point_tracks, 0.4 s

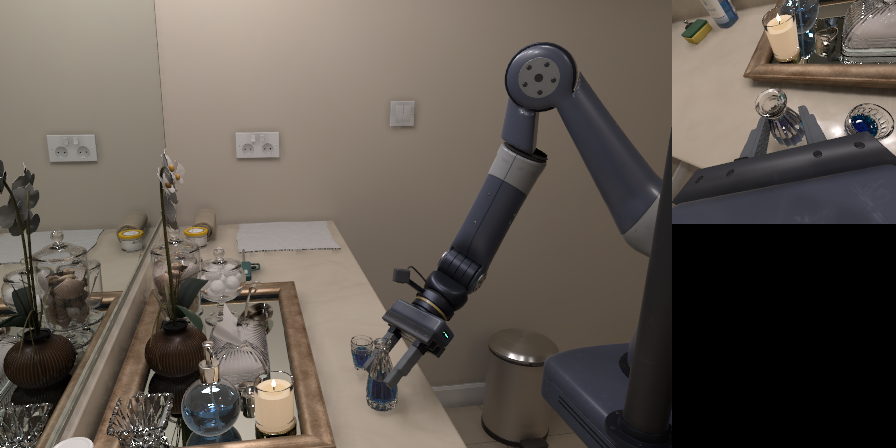R 74 240 905, -64 72 -26, -57 -22 79, 43. Camera 1363, 1 -96 -28
0: (425.1, 314.8, 0.936)
1: (393.2, 380.0, 0.880)
2: (368.6, 363.2, 0.930)

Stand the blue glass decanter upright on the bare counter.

0: (425.2, 317.7, 0.936)
1: (391.3, 381.6, 0.884)
2: (370.4, 367.2, 0.926)
